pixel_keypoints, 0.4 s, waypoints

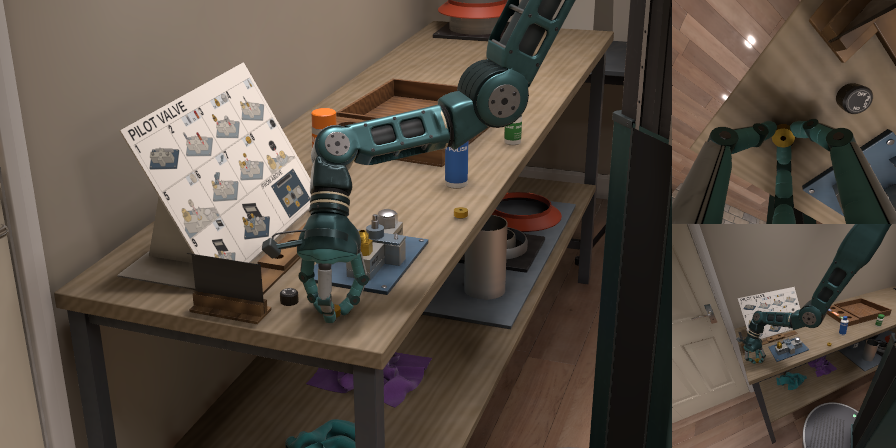R -6 130 1618, 4 91 40, 17 -40 90, 19, tips 0 -18 152, 15 9 152, -15 9 152. Base. Camera 1636, -3 -91 -40

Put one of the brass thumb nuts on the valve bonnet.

R495488495496601499499590491t500514493i483491490m517490490 B500500500
